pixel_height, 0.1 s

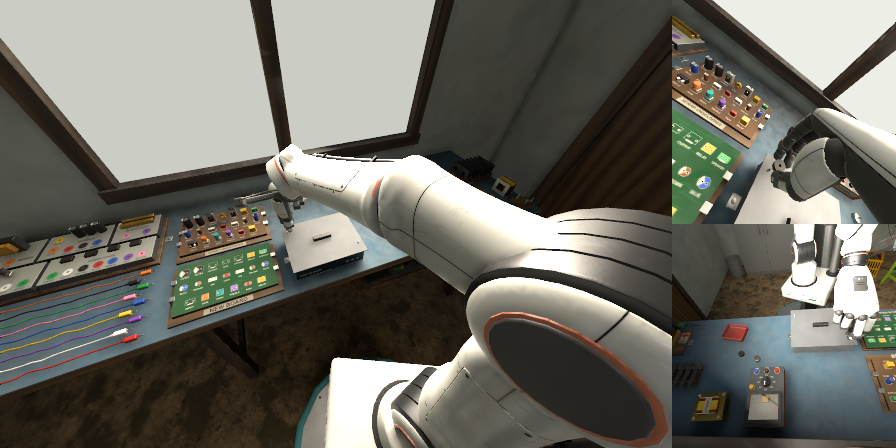R -151 497 496, 0 100 1, -36 -1 93, 15, tips 21 46 176, 33 85 178, 9 81 177, -14 59 80, -31 59 73. Base. Head 4 45. Camera 606, 0 71 70, 100 0 0

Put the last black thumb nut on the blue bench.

R294217117500500500485t501508498i499496499m500497499r500501500l501500500 B500500500 E500500
